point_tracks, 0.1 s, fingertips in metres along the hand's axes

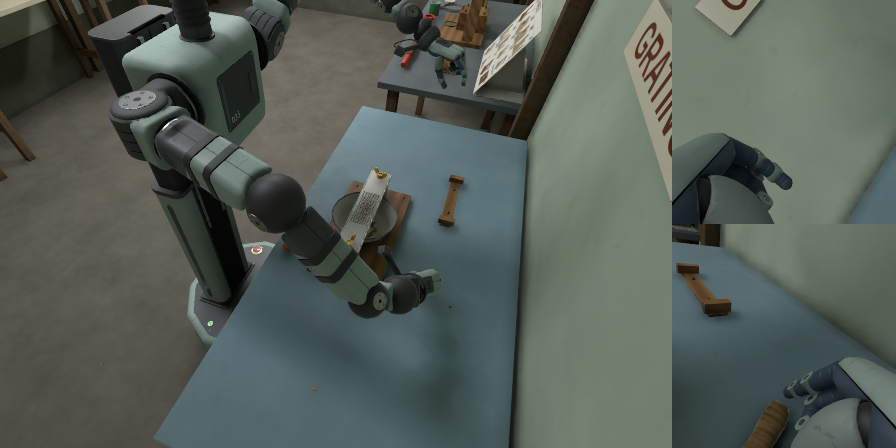R 184 126 854, -13 13 98, 98 -13 14, 54, tips 13 -6 105, 13 84 105, 5 36 62, -9 34 55. L 313 -374 974, 33 78 53, -75 -13 65, 25, tips 12 -13 105, 13 -65 105, 5 -36 62, -9 -34 56. Base. Camera 751, 1 -66 -75
0: (434.2, 277.9, 0.736)
1: (398.9, 279.7, 0.848)
2: (428.9, 274.7, 0.859)
3 thumb: (0.013, -0.006, 0.105)
4 index: (0.013, 0.084, 0.105)
5 middle: (0.005, 0.036, 0.062)
6 ring: (-0.009, 0.034, 0.055)
10: (445.1, 34.5, 0.911)
11: (444.8, 83.2, 0.989)
12: (461.1, 81.1, 0.959)
13 thumb: (0.012, -0.013, 0.105)
14 index: (0.013, -0.065, 0.105)
15 middle: (0.005, -0.036, 0.062)
16 ring: (-0.009, -0.034, 0.056)
base: (0.000, 0.000, 0.000)

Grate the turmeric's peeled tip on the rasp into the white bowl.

0: (440.5, 270.2, 0.701)
1: (403.0, 273.1, 0.814)
2: (433.8, 268.1, 0.824)
4 index: (0.013, 0.085, 0.105)
14 index: (0.012, -0.065, 0.105)
16 ring: (-0.009, -0.034, 0.055)
